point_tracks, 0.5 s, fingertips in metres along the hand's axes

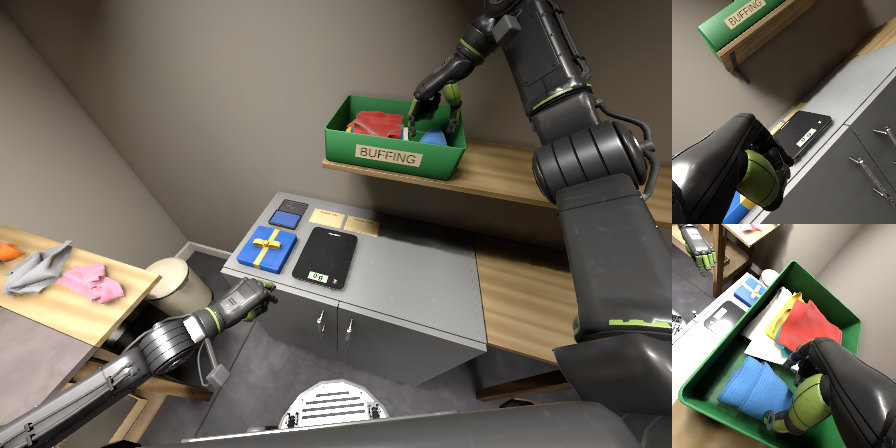R 218 -216 513, 20 72 67, -93 -6 35, 42, tips 15 8 124, 15 86 125, 6 44 75, -10 40 66, -21 39 59. L -159 194 566, 31 32 90, -56 82 -10, 0, tips 21 -44 81, 17 -48 125, 6 -43 74, -10 -40 66, -22 -39 60. Base. Camera 1443, 0 -67 -75
0: (435.2, 66.8, 0.432)
1: (445.2, 127.5, 0.502)
2: (415.9, 129.9, 0.523)
3 thumb: (0.015, 0.008, 0.124)
4 index: (0.015, 0.086, 0.125)
5 middle: (0.006, 0.044, 0.075)
6 ring: (-0.010, 0.040, 0.066)
7 little: (-0.021, 0.039, 0.059)
10: (239.3, 299.2, 0.458)
11: (269.9, 303.1, 0.565)
12: (274.5, 296.3, 0.566)
13 thumb: (0.021, -0.044, 0.081)
14 index: (0.017, -0.048, 0.125)
15 middle: (0.006, -0.043, 0.074)
16 ring: (-0.010, -0.040, 0.066)
17 little: (-0.022, -0.039, 0.060)
base: (0.000, 0.000, 0.000)

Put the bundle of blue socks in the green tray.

0: (442.9, 51.7, 0.413)
1: (449.1, 118.2, 0.484)
2: (418.7, 119.6, 0.504)
13 thumb: (0.021, -0.045, 0.080)
14 index: (0.017, -0.047, 0.124)
